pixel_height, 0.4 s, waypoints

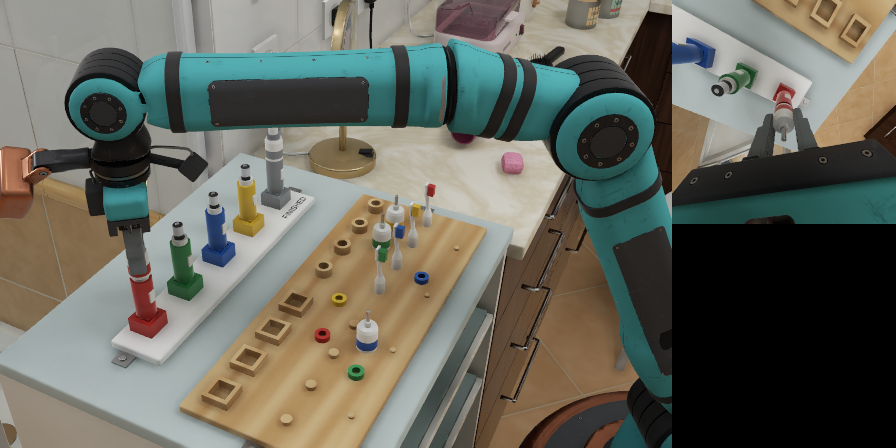R -244 614 791, 0 100 0, 24 0 -97, 26. Camera 735, 1 58 82, 100 -1 0

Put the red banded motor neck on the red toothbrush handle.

R136257119500609500475
